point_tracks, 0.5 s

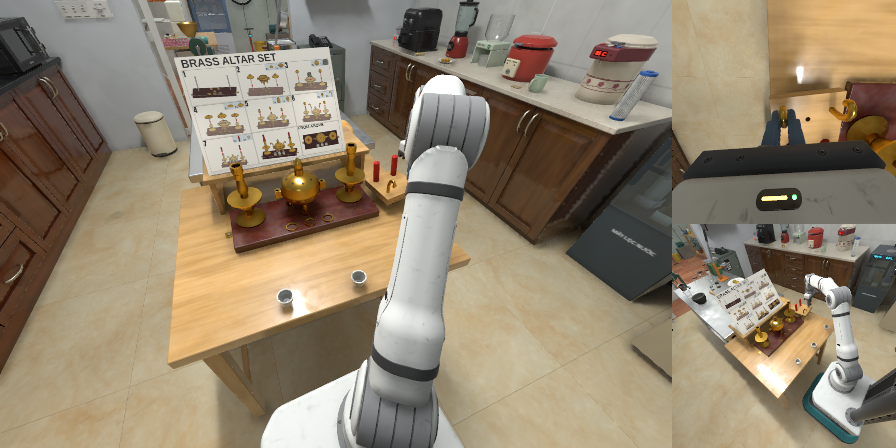R 240 -149 819, 1 73 68, -89 31 -33, 9. Base. Head -23 43. Camera 549, 0 -73 -68
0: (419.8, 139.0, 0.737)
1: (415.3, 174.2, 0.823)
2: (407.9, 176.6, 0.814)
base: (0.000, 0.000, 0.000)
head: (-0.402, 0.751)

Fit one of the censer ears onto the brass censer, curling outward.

0: (400.2, 132.2, 0.652)
1: (394.8, 172.0, 0.740)
2: (391.9, 175.3, 0.727)
